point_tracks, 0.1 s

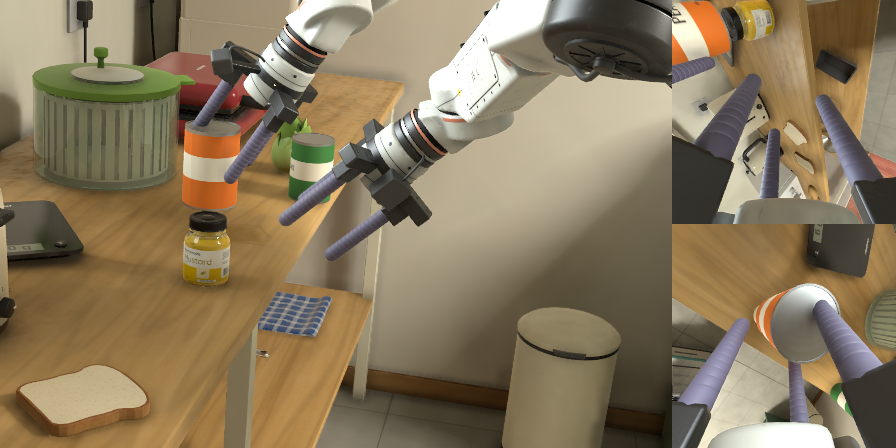R -142 -88 1435, -57 74 35, -80 -60 -5, 80. L -31 -2 1324, -74 56 37, 63 78 9, 74. Camera 573, 8 -94 -33
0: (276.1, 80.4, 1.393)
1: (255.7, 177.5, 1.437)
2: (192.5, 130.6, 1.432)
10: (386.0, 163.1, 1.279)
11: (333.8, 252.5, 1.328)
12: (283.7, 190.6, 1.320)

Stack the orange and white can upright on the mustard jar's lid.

0: (276.6, 81.2, 1.393)
1: (252.9, 176.0, 1.437)
2: (195.8, 133.4, 1.433)
